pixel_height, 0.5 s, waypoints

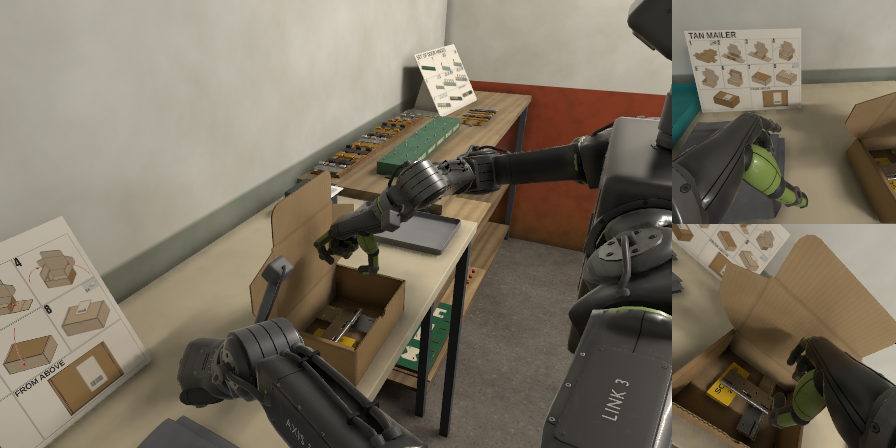R 9 494 804, -12 99 4, -92 -13 37, 29, tips 16 16 107, 16 77 107, 6 44 74, -10 40 66, -22 39 60. L -144 481 523, 14 82 55, 97 -1 -24, 71, tips 15 12 123, 15 -105 124, 6 -44 74, -10 -40 68, -21 -39 61. Base. Camera 638, -1 44 90, 100 2 0

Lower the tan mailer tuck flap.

R344242201506505494492t501505499i501495500m500500500r500500500l500500500 L237336177523505494476t500481497i500514501m500500500r500500499l500500500 B500500500
